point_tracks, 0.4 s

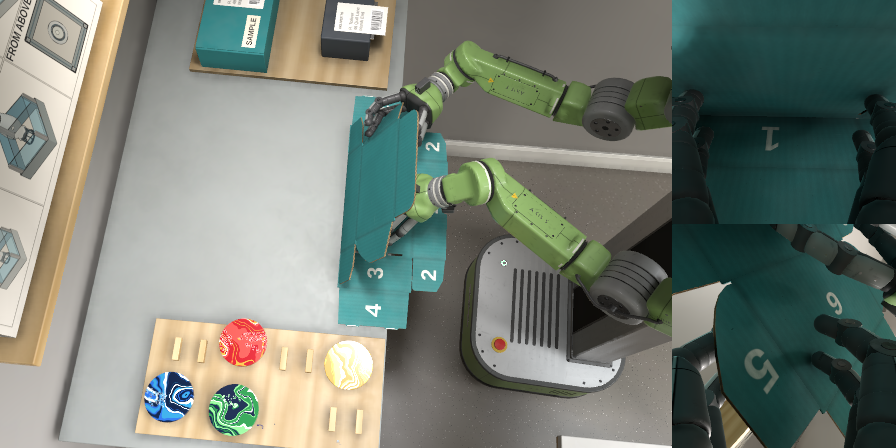R 94 -180 1299, -73 63 -26, 67 58 -46, 52, tips 18 -35 147, 18 33 147, -18 33 147, -18 -33 147. L 89 -34 1352, -71 17 68, -10 94 -34, 126, tips 18 76 146, 18 -76 146, -18 -74 147, -18 74 147. Base. Camera 1287, 0 -34 -94
0: (422.7, 99.2, 1.330)
1: (369.1, 124.8, 1.316)
2: (394.3, 143.2, 1.283)
3: (0.018, -0.035, 0.147)
4: (0.018, 0.033, 0.147)
5: (-0.018, 0.033, 0.147)
6: (-0.018, -0.033, 0.147)
10: (423.3, 195.3, 1.270)
11: (374.8, 239.8, 1.327)
12: (380.0, 175.2, 1.377)
13: (0.018, 0.076, 0.146)
14: (0.018, -0.076, 0.146)
15: (-0.018, -0.074, 0.147)
16: (-0.018, 0.074, 0.147)
base: (0.000, 0.000, 0.000)

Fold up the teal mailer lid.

0: (429.4, 103.4, 1.345)
1: (377.6, 127.7, 1.321)
2: (402.1, 146.2, 1.294)
3: (0.018, -0.031, 0.146)
10: (422.5, 199.1, 1.284)
11: (375.1, 242.0, 1.343)
12: (379.9, 180.6, 1.391)
13: (0.022, 0.066, 0.149)
14: (0.018, -0.070, 0.149)
